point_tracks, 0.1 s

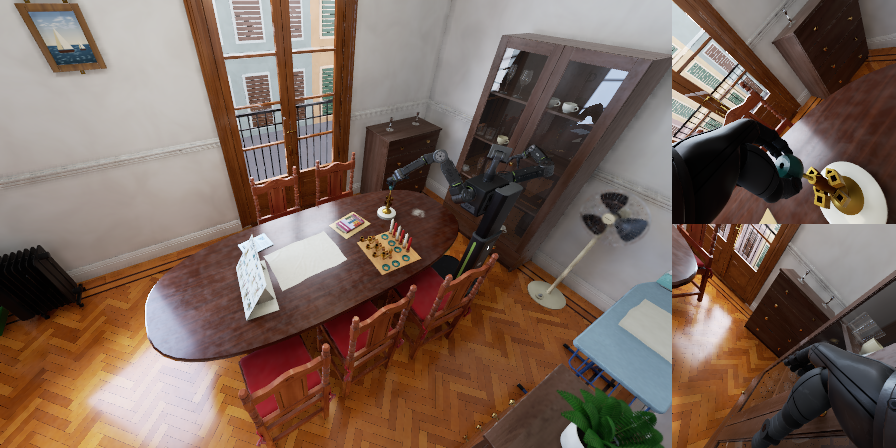R 1505 -503 2389, -3 75 66, -52 -57 63, 81, tips 13 -10 103, 18 89 104, 3 90 105, -11 90 102, -24 88 86. L 438 -289 2202, -3 76 65, 30 63 -71, 26, tips 13 -20 104, 20 -58 105, 5 -58 105, -9 -36 47, -18 -35 43. Base. Camera 1497, 3 -75 -66
0: (517.9, 151.0, 2.310)
1: (516.9, 166.6, 2.357)
2: (506.0, 161.4, 2.420)
3: (0.013, -0.010, 0.103)
4: (0.018, 0.089, 0.104)
5: (0.003, 0.090, 0.105)
6: (-0.011, 0.090, 0.102)
7: (-0.024, 0.088, 0.086)
10: (393.2, 172.9, 2.124)
11: (392.0, 187.8, 2.186)
12: (389.4, 184.7, 2.219)
13: (0.013, -0.020, 0.104)
14: (0.020, -0.058, 0.105)
15: (0.005, -0.058, 0.105)
16: (-0.009, -0.036, 0.047)
17: (-0.018, -0.035, 0.043)
base: (0.000, 0.000, 0.000)

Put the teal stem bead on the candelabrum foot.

0: (517.8, 151.0, 2.310)
1: (516.9, 166.6, 2.357)
2: (506.0, 161.4, 2.420)
10: (393.1, 173.3, 2.127)
11: (391.4, 187.7, 2.194)
12: (389.6, 185.5, 2.216)
13: (0.014, -0.035, 0.100)
14: (0.019, -0.050, 0.104)
15: (0.005, -0.051, 0.103)
16: (-0.009, -0.035, 0.047)
